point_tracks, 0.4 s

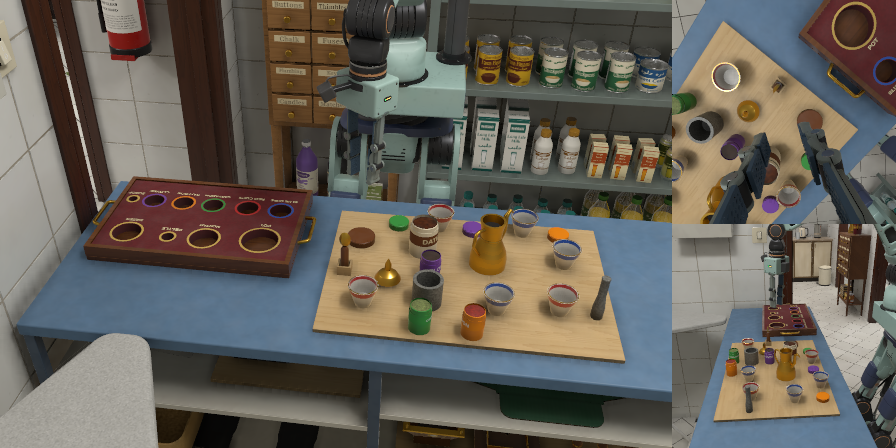R 50 -104 1318, -2 83 56, -70 -41 58, 36. Base. Camera 904, 0 -82 -58
0: (365.2, 106.4, 1.251)
1: (373.7, 172.0, 1.302)
2: (351.4, 160.9, 1.334)
base: (0.000, 0.000, 0.000)

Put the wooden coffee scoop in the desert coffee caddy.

0: (354.5, 133.9, 1.256)
1: (357.8, 199.8, 1.302)
2: (343.2, 185.2, 1.343)
